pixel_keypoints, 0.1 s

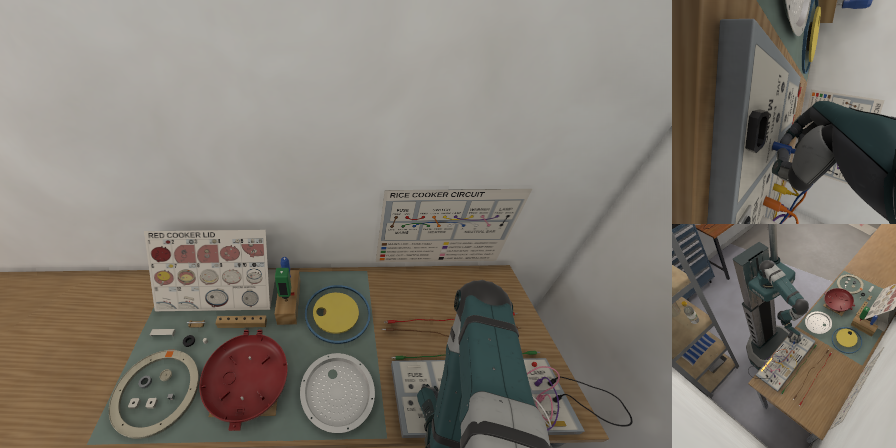R 303 498 885, 67 23 70, -48 -58 66, 0, tips 16 36 106, 18 56 109, 7 45 63. Base. Camera 998, 0 -75 -66

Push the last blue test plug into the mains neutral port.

R584770500607764500602754500t500498500i500502500m500500500 B500500500
